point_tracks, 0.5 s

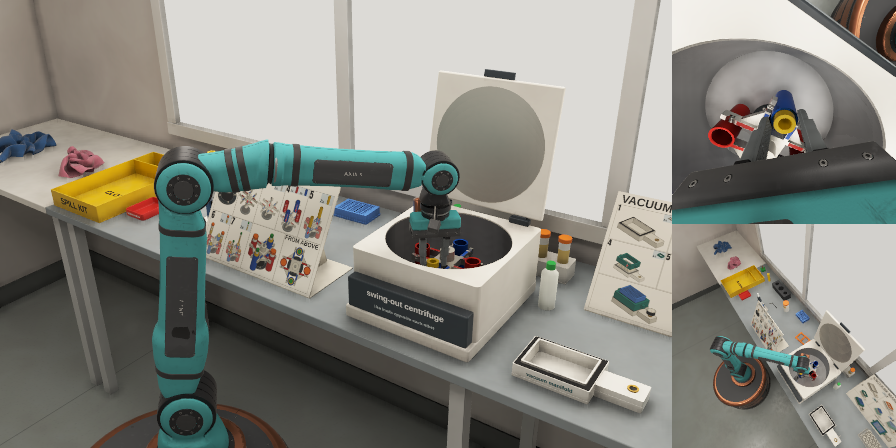R 230 86 1632, 3 89 45, -100 5 -5, 38. Base. Camera 1773, -3 -90 -44
0: (434.3, 213.9, 1.578)
1: (444.4, 258.9, 1.633)
2: (420.2, 260.2, 1.630)
base: (0.000, 0.000, 0.000)

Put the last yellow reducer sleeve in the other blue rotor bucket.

0: (434.2, 207.2, 1.573)
1: (445.9, 252.5, 1.628)
2: (418.7, 254.0, 1.625)
